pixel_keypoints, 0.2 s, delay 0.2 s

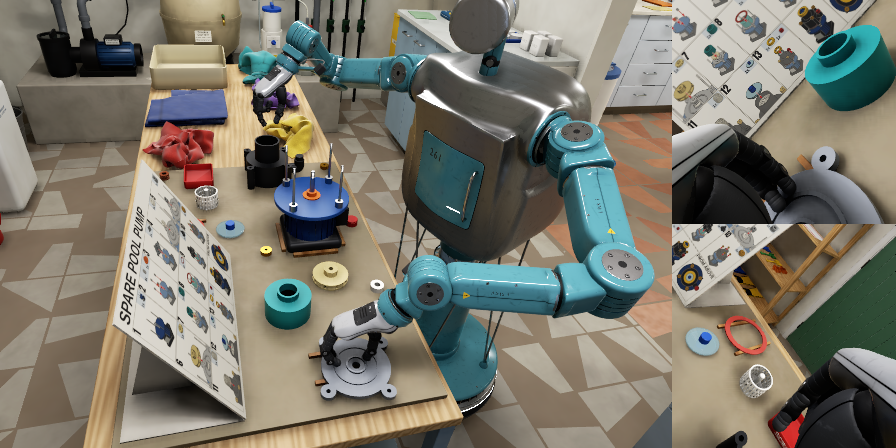R -175 -274 1233, -7 80 59, -83 28 -48, 10, tips 15 29 124, 16 65 125, 6 43 74. L 23 238 845, -9 80 59, 99 1 14, 43, tips 15 -13 124, 21 -75 126, 5 -69 126. Base. Camera 735, 7 -80 -59

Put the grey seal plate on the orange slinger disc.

R433278500438343498430346502t500500500i500500500m500500500 L519625500525693499498694501t500492500i500510500m500510500 B500500500
